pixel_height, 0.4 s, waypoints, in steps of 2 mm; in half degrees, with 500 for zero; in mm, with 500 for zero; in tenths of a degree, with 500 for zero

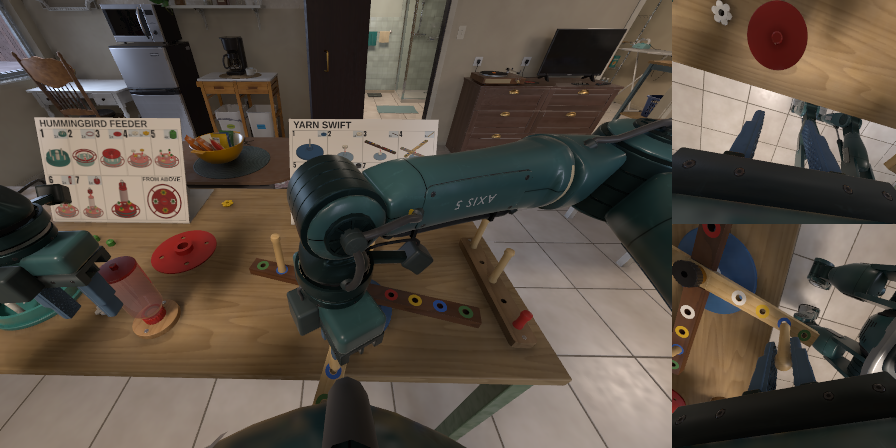R -2 318 153, 0 100 1, 47 1 -88, 17. L -340 312 195, 0 100 0, 100 0 6, 48. Base. Camera 1354, 0 64 77, 100 0 0

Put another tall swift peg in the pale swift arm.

R332340516500500500483 L089306521 B500500500
